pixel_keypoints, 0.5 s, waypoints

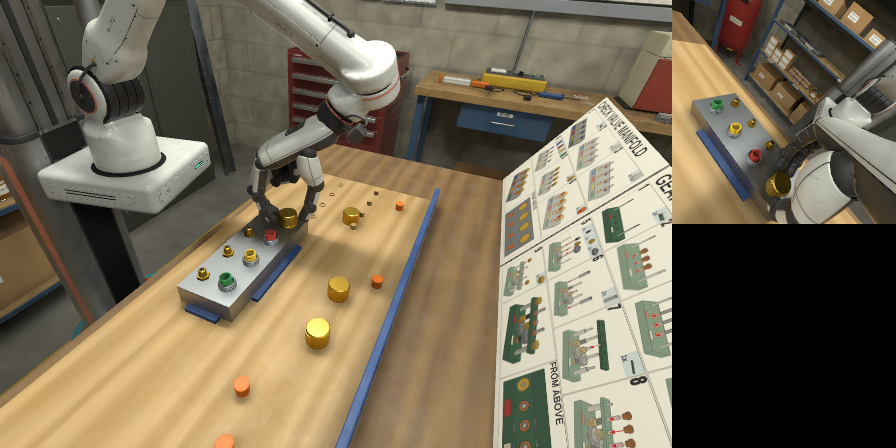R -94 -23 674, -6 81 58, -100 -8 2, 40, tips 20 36 176, 34 97 179, 9 97 178, -14 59 84, -32 57 76. Base. Camera 454, 6 -81 -58

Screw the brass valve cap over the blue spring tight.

R450396503461471534441491469t501500500i500500500m500500500r499498510l501499506 B500500500
